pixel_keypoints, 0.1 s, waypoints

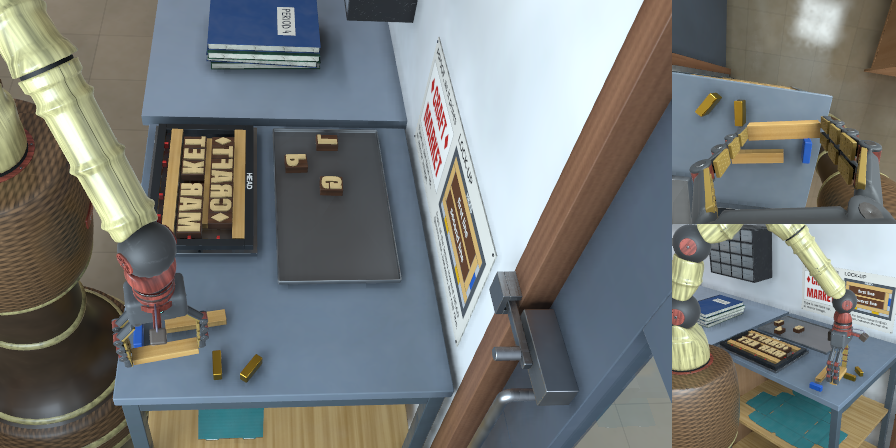R -296 213 1257, -9 64 76, -96 14 -23, 111. Base. Camera 1197, 9 -63 -77

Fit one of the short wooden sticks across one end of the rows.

R335516563374570557307584561 B500500500
